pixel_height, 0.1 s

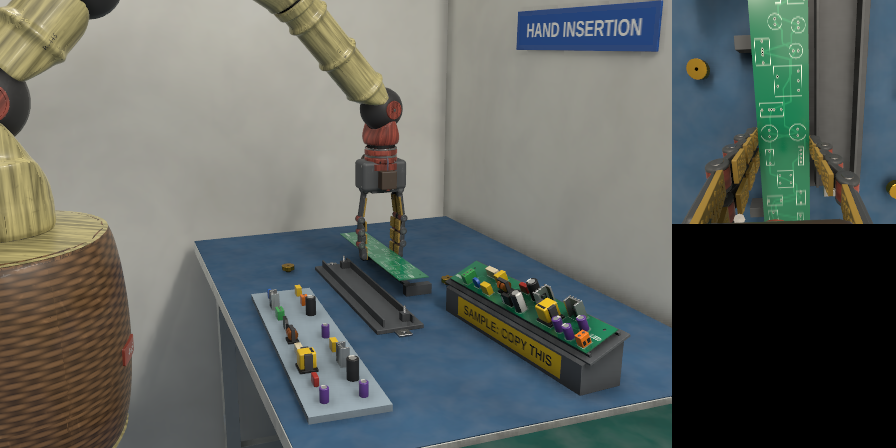R 81 404 1358, -1 100 -1, -95 -1 -31, 57. Base. Camera 466, 0 25 97, 100 2 0

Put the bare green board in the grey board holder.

R378247062500500500490 B500500500
